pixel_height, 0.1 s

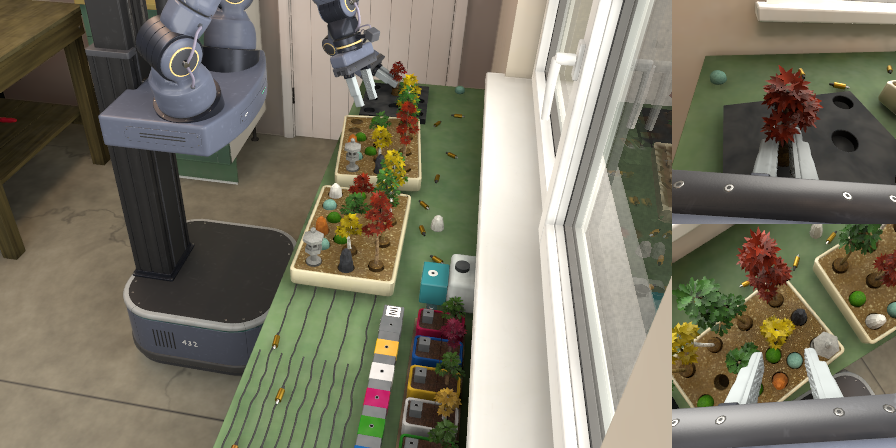R 76 709 1458, 32 92 -25, -63 1 -78, 42. L 187 862 1885, 82 41 -40, -44 1 -90, 10. Base. Camera 917, 0 60 80, 100 -1 0

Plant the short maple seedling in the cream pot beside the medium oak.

R367096215501502501500 L394081054500500500497 B500500500
